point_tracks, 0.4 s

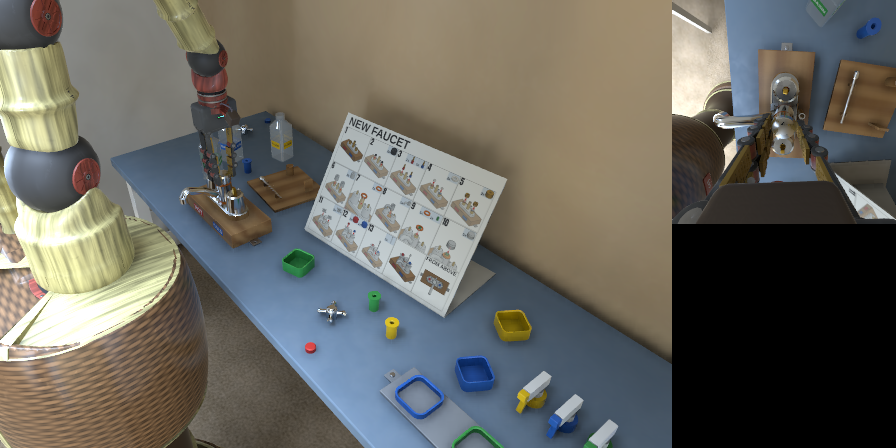R -271 -126 1319, 0 82 58, 73 -39 55, 36. Base. Camera 809, 0 -81 -59
0: (215.4, 124.4, 1.249)
1: (211.9, 174.5, 1.303)
2: (231.6, 166.6, 1.334)
base: (0.000, 0.000, 0.000)

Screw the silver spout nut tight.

0: (215.2, 123.7, 1.251)
1: (217.3, 169.1, 1.323)
2: (225.5, 169.9, 1.320)
